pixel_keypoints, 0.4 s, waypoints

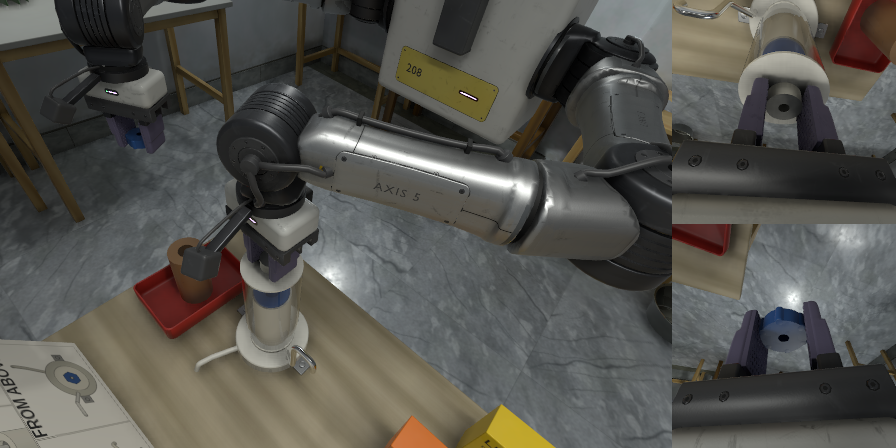R -298 -132 568, -12 68 72, -97 -23 6, 35. L -78 40 457, -12 68 73, -74 -55 39, 29. Camera 581, 12 -68 -72

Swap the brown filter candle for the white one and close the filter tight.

R281251499311371500299366497 L435443507429544493440559518
